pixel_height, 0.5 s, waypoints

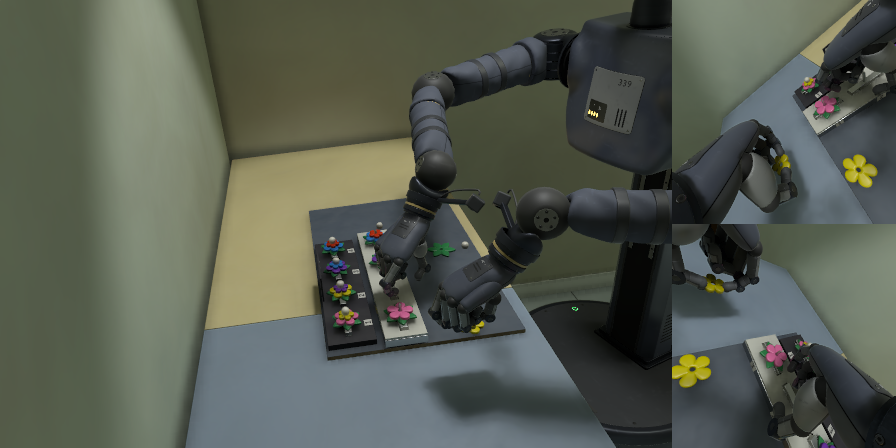R 72 617 837, 0 100 -1, -75 0 -67, 30, tips 16 16 107, 16 78 107, 6 43 74, -10 40 66, -22 39 60. L 145 585 680, 0 100 0, 99 0 12, 9, tips 18 -29 106, 18 -63 108, 7 -43 70, -10 -40 62, -22 -40 56. Camera 667, -5 49 87, 100 9 0

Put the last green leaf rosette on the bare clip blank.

R426258043498459497499t500500500i500500500m500500499r500500500l501500500 L421307075499487500499t500500499i500503499m500500502r500500501l500500500
